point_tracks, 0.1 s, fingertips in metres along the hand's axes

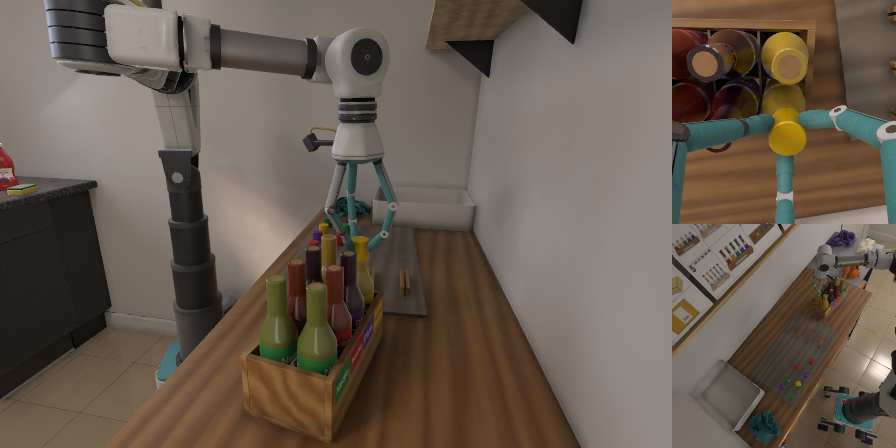R 38 34 627, 2 94 33, 78 -23 59, 24, tips 0 -15 199, 17 10 199, -17 11 199. Base. Camera 427, 1 -95 -30
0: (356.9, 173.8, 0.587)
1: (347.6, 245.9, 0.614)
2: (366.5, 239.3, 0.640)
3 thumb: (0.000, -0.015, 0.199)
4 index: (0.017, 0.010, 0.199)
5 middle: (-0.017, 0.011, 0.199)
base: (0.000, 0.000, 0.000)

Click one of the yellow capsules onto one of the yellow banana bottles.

0: (356.2, 181.3, 0.591)
1: (350.3, 251.4, 0.623)
2: (362.7, 246.9, 0.640)
3 thumb: (0.000, 0.008, 0.191)
4 index: (-0.018, -0.009, 0.182)
5 middle: (0.017, -0.009, 0.182)
